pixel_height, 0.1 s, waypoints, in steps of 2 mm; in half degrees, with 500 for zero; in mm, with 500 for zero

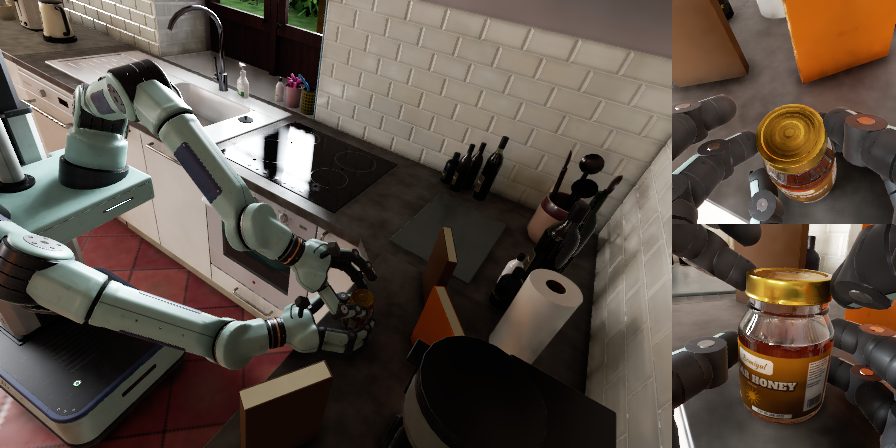R 144 650 537, 91 5 40, 40 0 -92, 55, tips 0 -39 176, 15 38 178, -15 38 178. L 144 588 541, 85 53 -1, -11 17 -98, 54, tips 0 40 174, 15 -44 178, -15 -30 178. Camera 1508, 9 60 80, 99 -15 0

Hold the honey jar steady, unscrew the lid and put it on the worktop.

R356313429500499500485t500529491i500476494m500477494 L361293461499482499484t500485499i500500500m500518494
